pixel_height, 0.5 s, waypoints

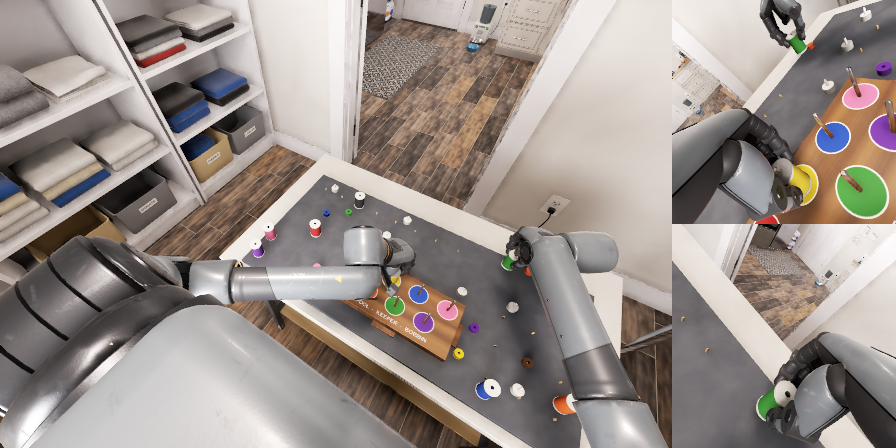R 454 630 374, 0 100 0, 26 0 97, 24, tips 17 26 123, 25 67 125, 6 66 124, -13 42 56. L 147 649 339, 0 100 0, -82 0 -57, 27, tips 17 -24 124, 25 -68 125, 6 -68 125, -13 -42 57. Camera 724, 0 80 61, 100 0 0

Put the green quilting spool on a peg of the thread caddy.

R481262130500486500485t501510498i500494499m500495498r500500500 L394263114500499500521t500509500i501488500m500488500r500502506
